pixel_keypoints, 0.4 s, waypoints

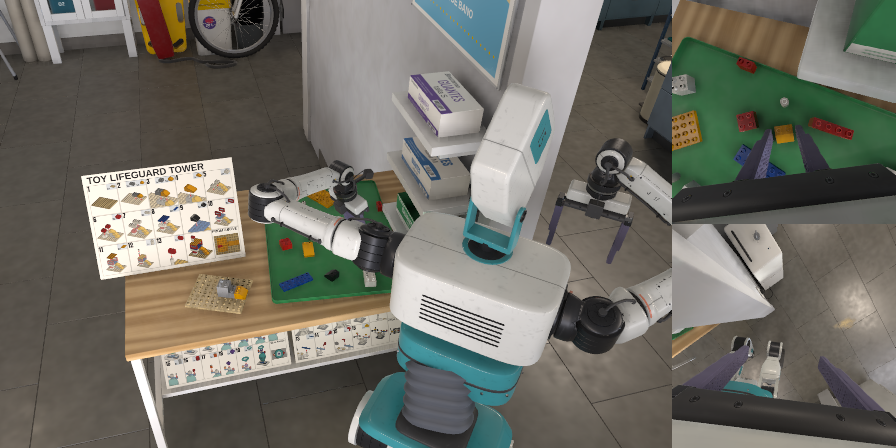R 580 56 1432, -2 77 64, 89 31 -34, 128. L 67 16 1903, 21 62 76, 63 50 -59, 42. Base. Camera 1246, 2 -77 -64

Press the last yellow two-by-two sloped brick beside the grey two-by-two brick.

L513469500523508506518504494 B500500500
